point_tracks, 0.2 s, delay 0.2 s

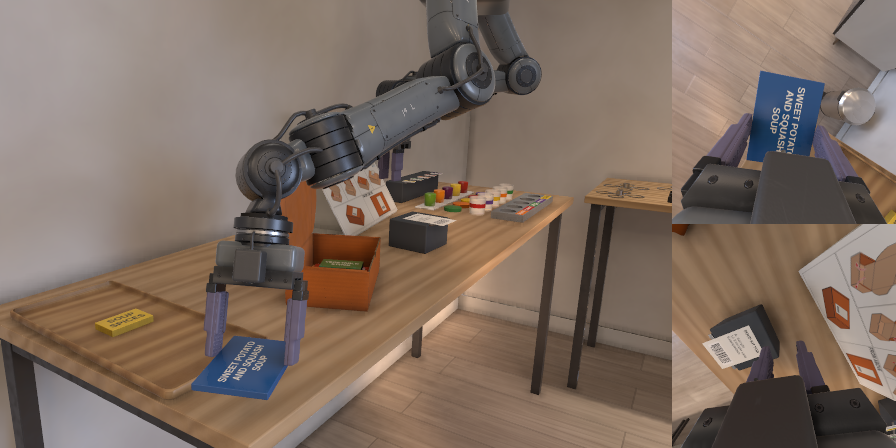R 143 -129 1446, -2 97 25, -66 -20 72, 34. L -97 146 636, -8 99 -8, -98 -6 19, 84. Base. Camera 402, 2 -97 -24
0: (390.8, 128.3, 1.416)
1: (396.5, 175.6, 1.426)
2: (381.5, 172.9, 1.465)
10: (260.8, 245.3, 0.646)
11: (209.6, 343.6, 0.645)
12: (294.9, 352.9, 0.626)
base: (0.000, 0.000, 0.000)

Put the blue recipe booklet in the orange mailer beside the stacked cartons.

0: (390.8, 128.3, 1.416)
1: (396.5, 175.5, 1.427)
2: (381.5, 172.8, 1.466)
10: (298.3, 222.9, 0.716)
11: (251.9, 306.6, 0.733)
12: (316.2, 321.7, 0.688)
